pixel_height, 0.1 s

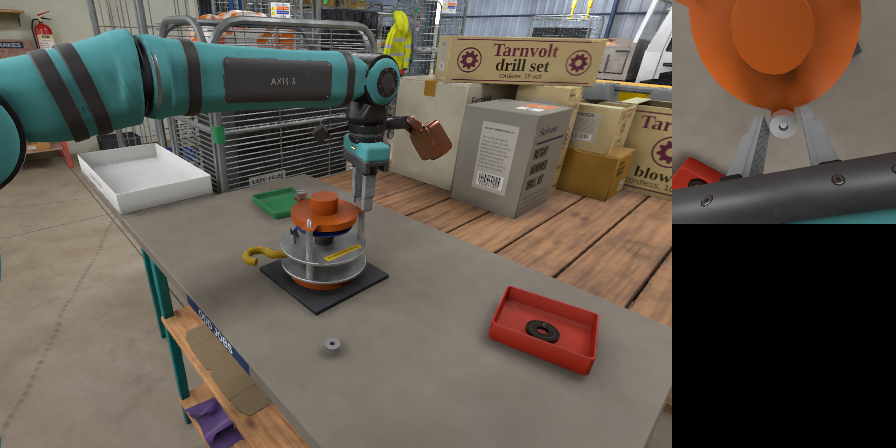R 58 289 709, 0 100 -1, -34 1 94, 33. Base. Camera 454, 1 43 90, 100 -2 0

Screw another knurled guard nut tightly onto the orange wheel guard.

R361199165501436499500 B500500500
